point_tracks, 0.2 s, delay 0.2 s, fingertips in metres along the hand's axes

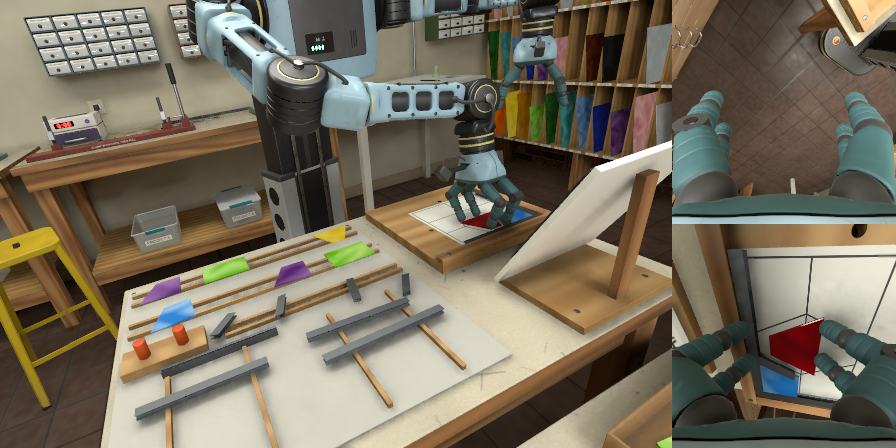R 280 -5 694, 20 94 27, -38 -18 91, 60, tips 19 -37 119, 19 39 120, -19 39 120, -19 -37 119. L 448 -285 848, 13 89 44, -93 -5 37, 112, tips 19 66 131, 19 -66 131, -19 -66 131, -19 66 131. Base. Camera 1211, -13 -89 -43
0: (476.9, 157.4, 0.661)
1: (499.5, 224.0, 0.658)
2: (468.1, 216.7, 0.730)
3 thumb: (0.019, -0.037, 0.119)
4 index: (0.019, 0.039, 0.120)
5 middle: (-0.019, 0.039, 0.120)
6 ring: (-0.019, -0.037, 0.119)
10: (534.8, 42.2, 0.795)
11: (497.9, 101.7, 0.872)
12: (562.0, 97.4, 0.823)
13 thumb: (0.019, 0.066, 0.131)
14 index: (0.019, -0.066, 0.131)
15 middle: (-0.019, -0.066, 0.131)
16 ring: (-0.019, 0.066, 0.131)
base: (0.000, 0.000, 0.000)

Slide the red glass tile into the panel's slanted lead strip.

0: (484.8, 160.0, 0.646)
1: (508.3, 228.2, 0.642)
2: (475.6, 220.5, 0.714)
3 thumb: (0.019, -0.038, 0.118)
4 index: (0.019, 0.039, 0.121)
5 middle: (-0.019, 0.037, 0.119)
6 ring: (-0.019, -0.037, 0.118)
10: (534.8, 42.3, 0.795)
11: (497.9, 101.8, 0.872)
12: (562.1, 97.5, 0.823)
